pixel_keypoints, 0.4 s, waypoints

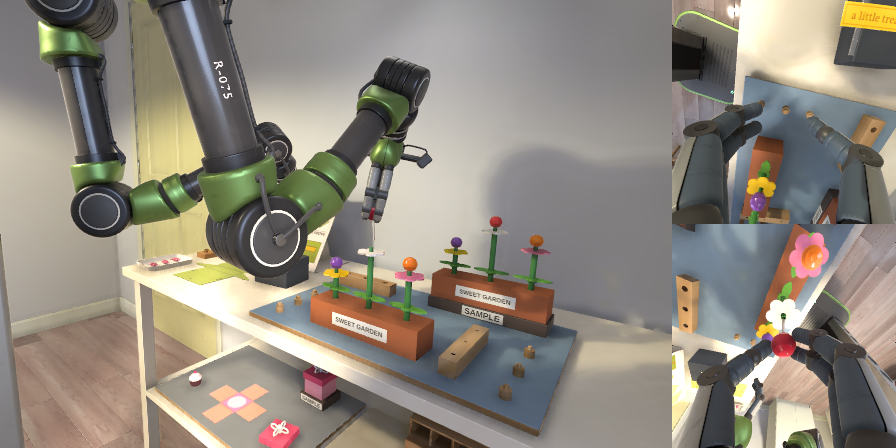R 70 -24 728, -20 96 18, -13 15 -98, 18, tips 0 -20 145, 12 17 147, -12 13 147. L -122 41 900, -10 98 20, 51 -12 85, 47, tips 0 33 145, 12 -31 147, -12 -32 147. Camera 1114, 3 -99 -16

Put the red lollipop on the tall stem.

R554393497536482491535485512t500504499i500496499m500497499 L452450500458521503438527496t500500500i500500500m500500500
